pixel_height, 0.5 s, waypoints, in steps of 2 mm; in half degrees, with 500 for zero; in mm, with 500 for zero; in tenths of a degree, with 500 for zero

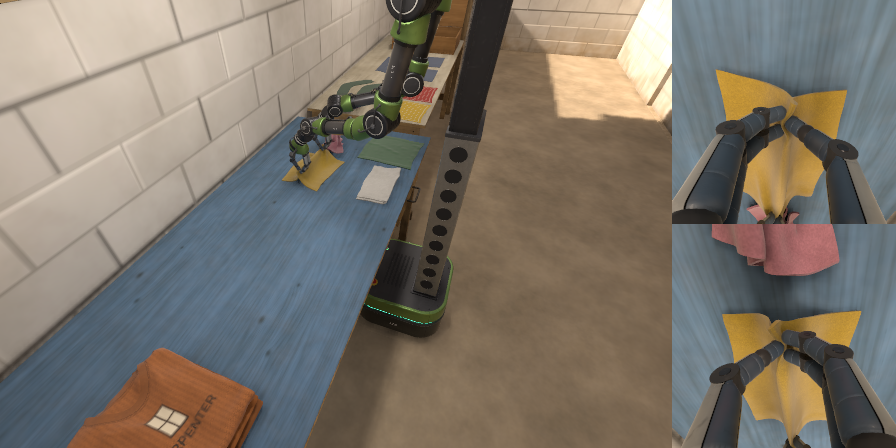R -86 851 1540, -2 100 0, 91 2 -41, 0, tips 0 -9 145, 12 6 146, -12 6 146. L -178 850 1338, -1 100 1, -91 -2 42, 0, tips 0 10 146, 12 -6 147, -12 -6 147. Base. Camera 1725, -1 67 75, 100 2 0

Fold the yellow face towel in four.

R323138460502497505500t500510496i500493497m500494498 L303160460502497506500t500488495i500509496m500509496 B500499500
